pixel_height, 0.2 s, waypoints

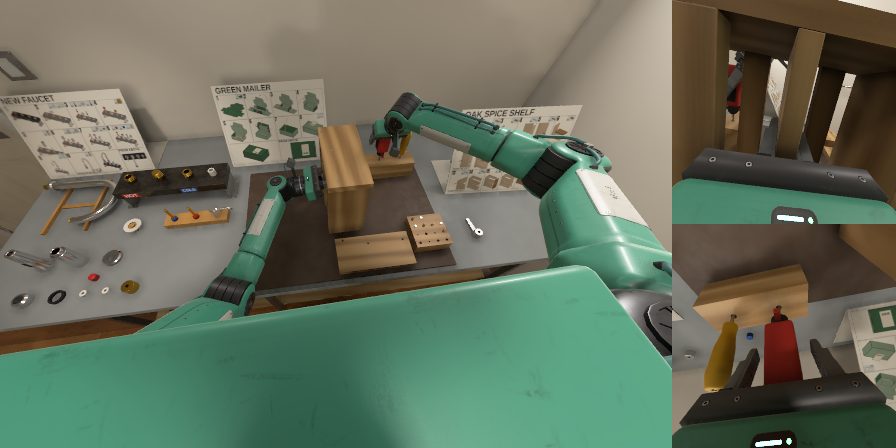R 171 537 689, -8 85 53, -99 -1 -14, 75. L 16 553 522, 98 -13 15, 15 0 -99, 18. Base. Head -9 58. Camera 706, 0 85 52, 100 0 0

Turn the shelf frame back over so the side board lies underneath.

R386135204500500500500 L340168189507495501482 B500500500
